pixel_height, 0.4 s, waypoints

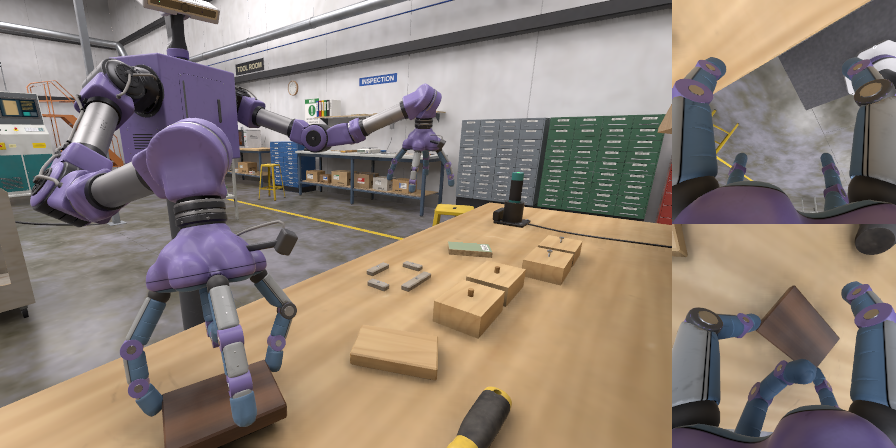R -134 279 349, 17 94 -30, -88 0 -47, 114, tips 0 -57 178, 109 0 179, 0 77 180, 26 0 114. L 301 159 1227, 2 99 15, -43 15 -89, 195, tips 0 110 179, 110 0 179, 0 -110 179, -110 0 179. Camera 321, 0 26 97, 100 0 0

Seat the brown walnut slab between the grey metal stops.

R264315083500494500485t500517495i500500500m500477498r500500501 L419178161
